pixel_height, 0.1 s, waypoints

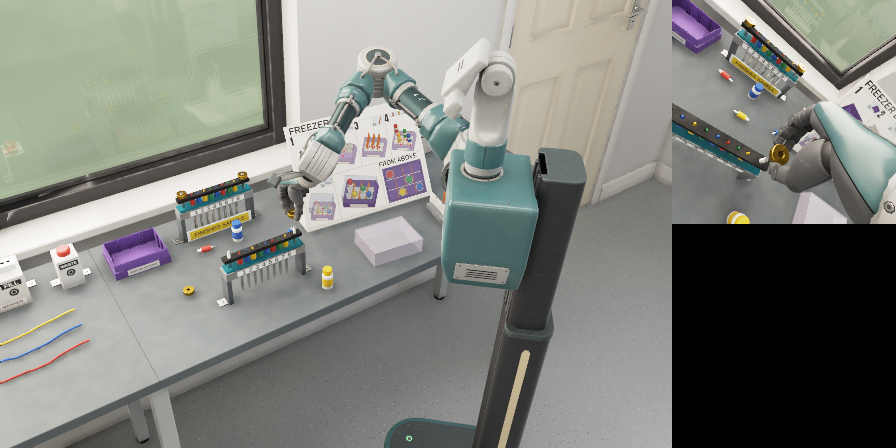R -98 963 1315, 1 100 0, -53 1 85, 20, tips 15 27 124, 24 62 126, 6 62 125, -10 42 56, -22 42 51. Base. Camera 1163, 0 61 80, 100 -1 0

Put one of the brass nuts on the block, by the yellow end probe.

R292216185500499500486t501512497i499494499m500495498r501499501l501499500 B500500500
